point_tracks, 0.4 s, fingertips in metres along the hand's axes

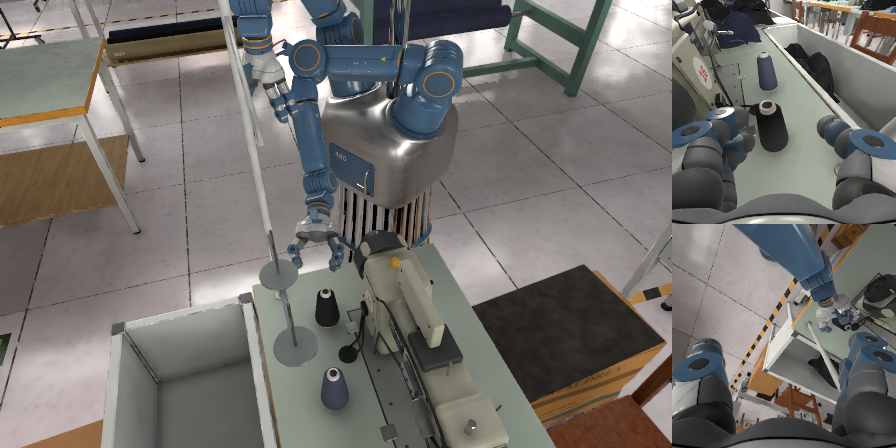R -154 -275 982, 3 71 70, 72 47 -51, 115, tips 0 -72 116, 15 70 117, -15 70 117. L -48 88 1059, -3 90 -43, -100 -1 5, 62, tips 0 43 116, 15 -42 117, -15 -42 117. Camera 1722, -3 -71 -70
0: (257.5, 46.0, 0.899)
1: (247.2, 90.1, 1.017)
2: (285.8, 109.9, 0.948)
3 thumb: (0.000, -0.072, 0.116)
4 index: (0.015, 0.070, 0.117)
5 middle: (-0.015, 0.070, 0.117)
10: (317.5, 215.2, 1.110)
11: (298.1, 259.6, 1.061)
12: (332.2, 260.1, 1.057)
13 thumb: (0.000, 0.043, 0.116)
14 index: (0.015, -0.042, 0.117)
15 middle: (-0.015, -0.042, 0.117)

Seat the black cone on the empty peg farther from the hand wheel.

0: (257.5, 46.2, 0.898)
1: (247.2, 90.2, 1.017)
2: (285.8, 110.0, 0.948)
10: (318.5, 232.8, 1.115)
11: (299.7, 277.7, 1.062)
12: (334.0, 277.9, 1.059)
13 thumb: (0.000, 0.044, 0.116)
